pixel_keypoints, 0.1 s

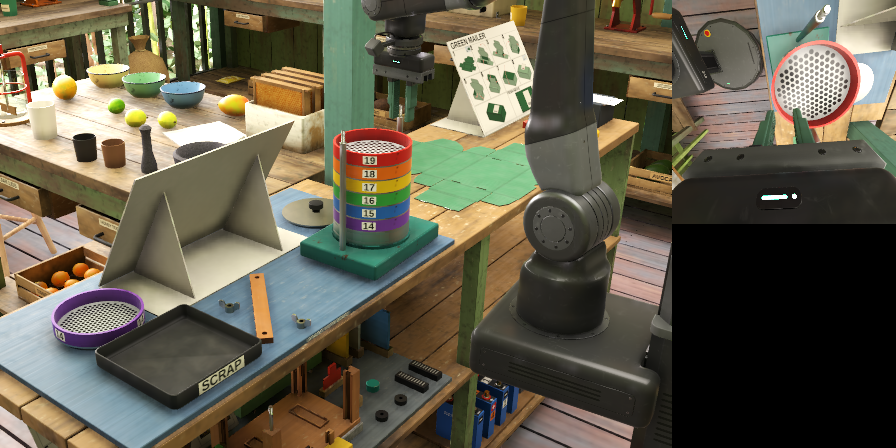R 128 -215 1588, 0 90 43, -78 -27 56, 25. Camera 796, 0 -91 -42

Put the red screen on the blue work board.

R572252491579347491560341491
